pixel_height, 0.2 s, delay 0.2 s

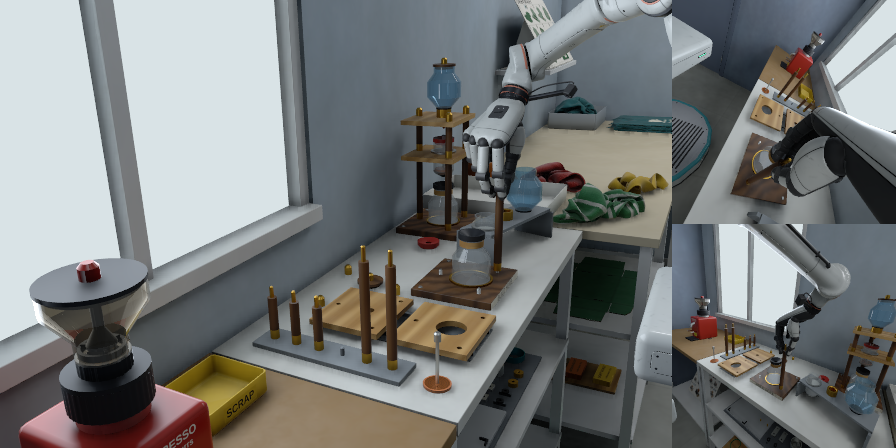R 343 377 1347, 1 100 1, -70 1 -71, 7, tips 22 50 177, 34 78 178, 9 78 177, -15 61 80, -32 60 72. Base. Camera 593, -1 31 95, 100 5 0

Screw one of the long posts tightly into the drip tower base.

R500188214500573501493t501516495i498492497m499492496r500500500l501500500 B500500500
